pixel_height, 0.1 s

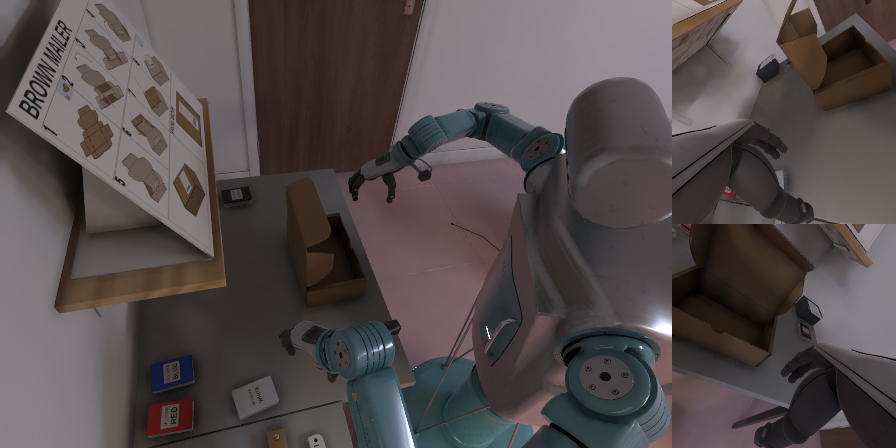R 159 716 763, 5 100 -1, -99 5 11, 74, tips 15 3 124, 21 92 125, 4 92 125. L 20 715 312, 5 100 -5, 77 -7 -64, 74, tips 15 -2 125, 21 -92 126, 4 -92 125. Base. Camera 822, 6 73 68, 100 -9 0

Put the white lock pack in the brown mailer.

R364190113500488500501t500500500i500500500m500500500 L294365106494513510501t500500500i500500500m500500500 B500500500
